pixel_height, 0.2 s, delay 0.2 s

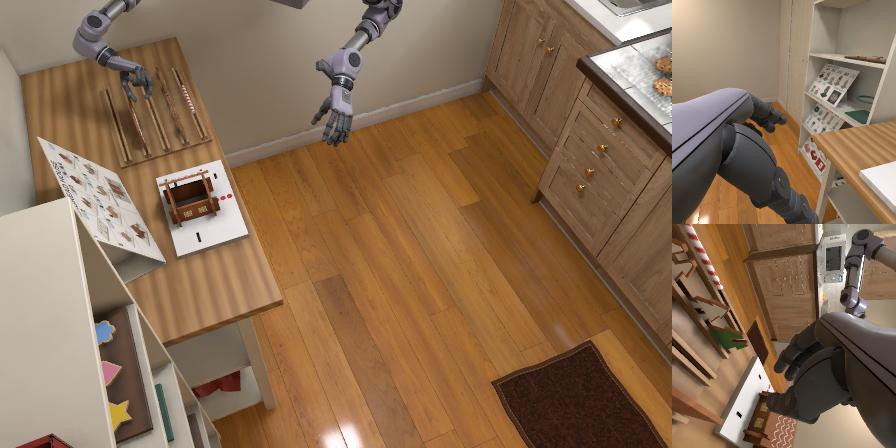R -645 1228 1398, 24 71 -67, 95 -1 32, 23, tips 15 28 125, 22 66 126, 5 66 126, -11 40 66, -27 38 60. L -53 1181 1193, -55 72 -42, -36 25 90, 96, tips 15 12 123, 26 -105 124, 5 -106 125, -16 -106 122, -40 -102 103. Base. Camera 1425, -1 81 58, 100 1 0

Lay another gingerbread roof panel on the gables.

R139095197500500500501t500500500i500500500r500500500l500500500 L320129244 B471417534
